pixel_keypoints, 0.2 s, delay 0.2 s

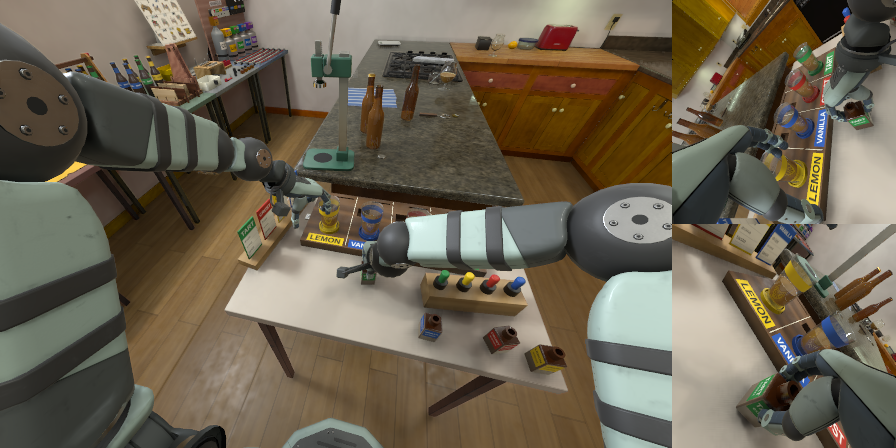R 83 114 626, 0 70 71, 1 -71 70, 32, tips 13 18 104, 20 62 105, 5 62 105, -9 34 52. L -57 -18 566, 0 70 71, -79 43 -43, 69, tips 13 2 105, 20 -80 105, 6 -80 105, -8 -34 55. Base. Camera 579, 0 -70 -71

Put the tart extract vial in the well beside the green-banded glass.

R543489431536552448536534434t501520495i499488498m500489497r500500498 L470421500457501497491474502t500500500i500500500m500500500r500500499 B500500500
